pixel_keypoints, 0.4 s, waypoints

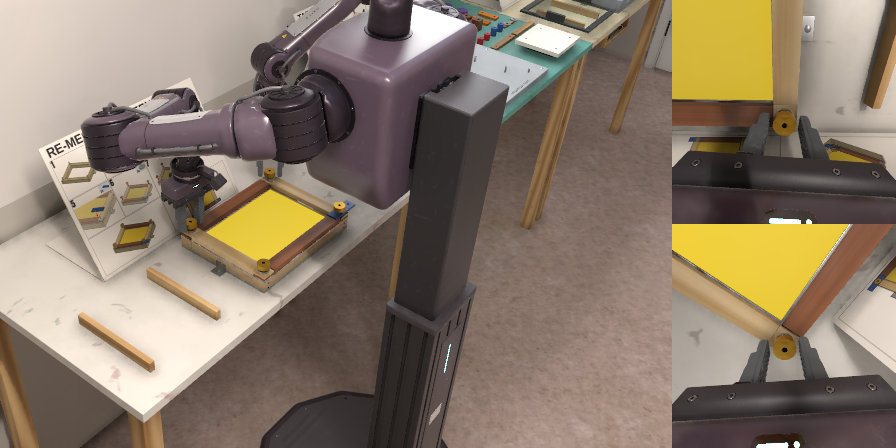R -159 -128 1899, -7 79 61, -100 -2 -8, 35. L -318 -5 1722, -7 79 61, -65 43 -63, 35. Base. Camera 1131, 7 -79 -61

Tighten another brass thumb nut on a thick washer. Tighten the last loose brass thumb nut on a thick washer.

R434355500438420499429420501 L352427500351498507358492494 B500500500
